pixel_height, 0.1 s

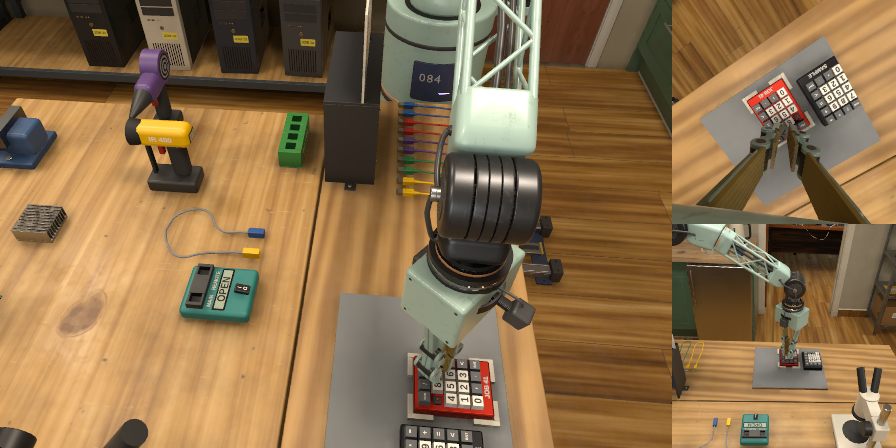R 145 706 364, 0 100 1, -72 0 -70, 15. Base. Camera 790, 0 75 67, 100 0 0

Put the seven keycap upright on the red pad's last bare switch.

R438371084499468500497 B500500500
